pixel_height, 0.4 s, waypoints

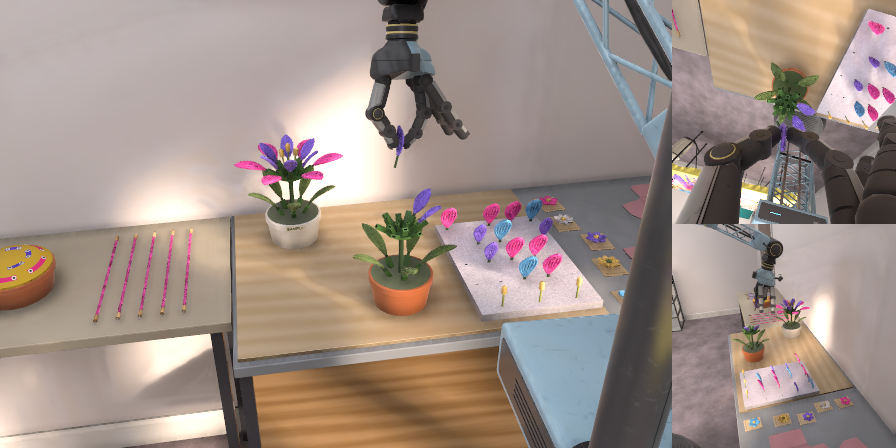R 106 512 1177, -3 95 -32, 94 13 31, 4, tips 0 -15 176, 30 120 161, 0 12 178, -30 117 164. Camera 864, -2 51 86, 100 3 0

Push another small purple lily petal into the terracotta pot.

R378148333509527443497t500501500i500500500m500499500r500506495
